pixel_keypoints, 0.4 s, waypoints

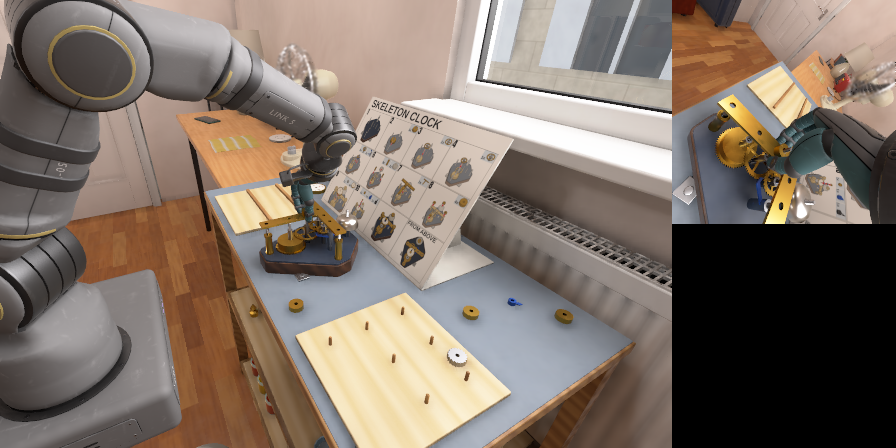R -61 -21 698, 3 86 50, -46 -44 77, 17, tips 13 24 104, 17 54 105, 4 54 105. Base. Camera 428, 1 -87 -50

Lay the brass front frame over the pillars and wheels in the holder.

R464399502470488510466482494t501515496i500492497m500495498
